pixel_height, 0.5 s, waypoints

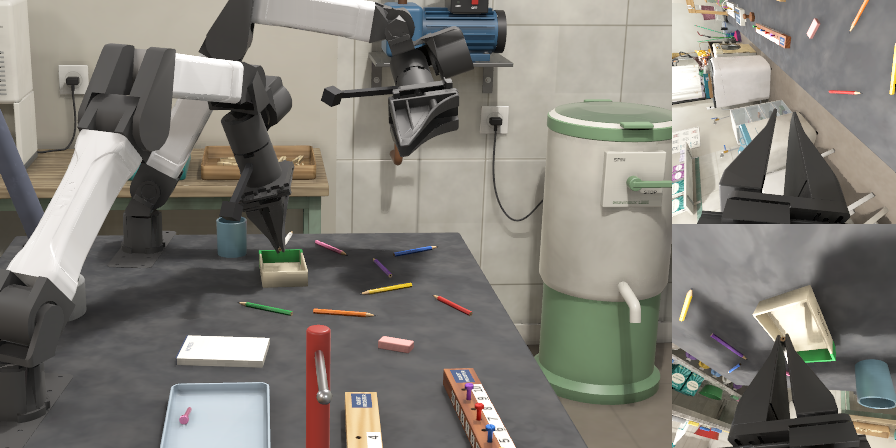R -78 480 1558, 30 93 22, -95 27 16, 5. L 99 333 1561, 15 46 -88, 7 88 47, 15. Camera 540, 0 28 96, 100 -1 0

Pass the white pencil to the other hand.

R278265029497501501495 L402145207
